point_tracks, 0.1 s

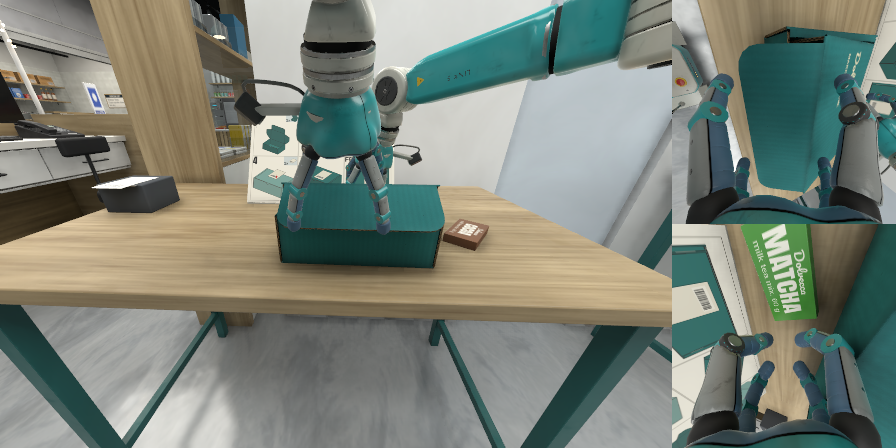R 56 -78 527, -23 69 68, -71 36 -60, 36, tips 0 -25 123, 25 0 123, 0 24 123, -25 0 123. L 5 -39 292, 3 65 76, -66 -56 50, 126, tips 0 73 123, 73 0 123, 0 -73 123, -72 0 123. Base. Head -4 24. Camera 212, 0 -91 -41
0: (377.0, 141.9, 0.445)
1: (366.3, 186.8, 0.543)
2: (350.9, 193.2, 0.510)
3: (0.000, -0.025, 0.123)
4: (0.025, 0.000, 0.123)
5: (0.000, 0.024, 0.123)
6: (-0.025, 0.000, 0.123)
10: (337.7, 92.2, 0.201)
11: (305.8, 168.4, 0.329)
12: (382.2, 224.3, 0.255)
13: (0.000, 0.073, 0.123)
14: (0.073, 0.000, 0.123)
15: (0.000, -0.073, 0.123)
16: (-0.072, 0.000, 0.123)
base: (0.000, 0.000, 0.000)
head: (-0.073, 0.420)

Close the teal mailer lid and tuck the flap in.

0: (376.8, 141.9, 0.445)
1: (366.2, 186.9, 0.543)
2: (350.7, 193.3, 0.510)
10: (334.8, 112.9, 0.194)
11: (304.2, 172.0, 0.325)
12: (379.6, 236.0, 0.263)
